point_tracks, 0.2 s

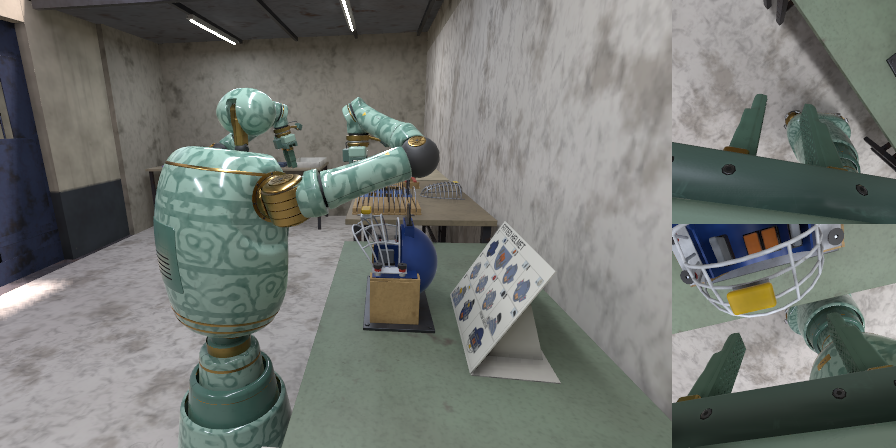R 68 -108 1125, 3 97 26, -12 26 -96, 80. L -179 -244 1548, 23 90 37, 52 21 -83, 33. Base. Camera 1327, -2 -97 -26
0: (357.4, 145.2, 1.093)
1: (359.0, 183.7, 1.172)
2: (356.8, 189.4, 1.077)
10: (282.7, 134.3, 1.504)
11: (293.9, 163.8, 1.526)
12: (288.3, 162.8, 1.570)
base: (0.000, 0.000, 0.000)

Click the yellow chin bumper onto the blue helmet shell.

0: (352.7, 138.9, 1.069)
1: (354.6, 178.8, 1.148)
2: (351.9, 183.9, 1.052)
